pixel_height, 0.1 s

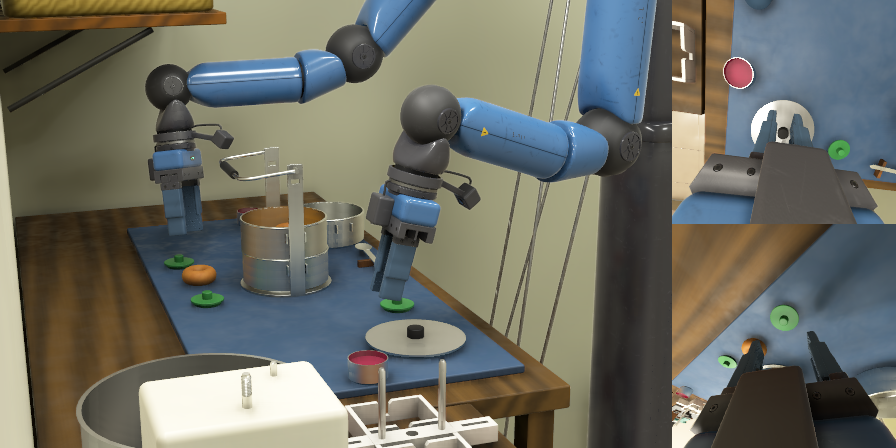R -250 444 1672, 9 98 -19, 22 16 96, 64. L 59 427 1295, -25 97 -8, -30 0 95, 22. Base. Camera 523, 0 26 97, 100 1 0

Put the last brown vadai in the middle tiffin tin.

R178234068496526488500 L387285096 B500500500
